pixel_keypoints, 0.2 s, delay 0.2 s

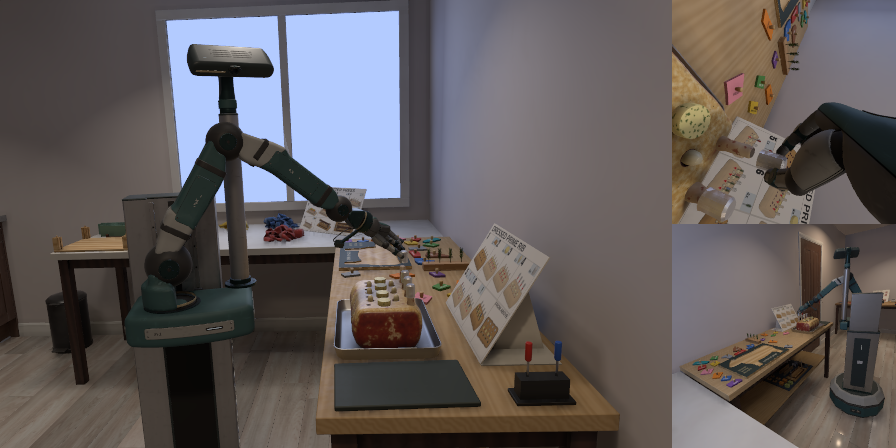R 194 86 1410, 71 67 -20, 41 -18 89, 9, tips 15 30 125, 16 65 126, 6 44 71. Base. Camera 559, -3 -98 -19

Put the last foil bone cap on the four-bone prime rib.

R535501502563543506565540500t500503499i500498499m500500500 B500500500
